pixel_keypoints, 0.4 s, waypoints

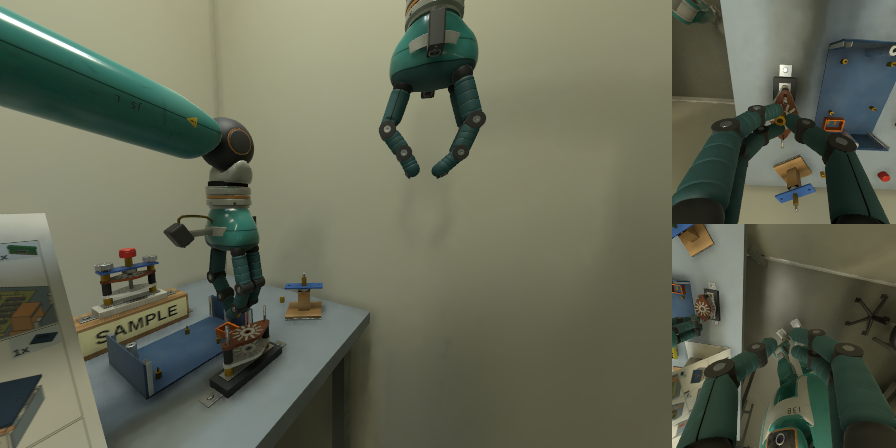R 106 -71 263, 0 99 11, 96 3 -28, 14, tips 0 -16 146, 12 15 146, -12 15 147. L -154 122 340, 0 99 10, -87 -5 49, 0, tips 0 9 145, 12 -10 147, -12 -6 146. Base. Camera 279, 0 -99 -11

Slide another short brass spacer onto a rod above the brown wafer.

R593245499572409503607408496t500499500i500500500m500500500 L386505487388623479394626485t500497499i500507497m500500500 B500500500
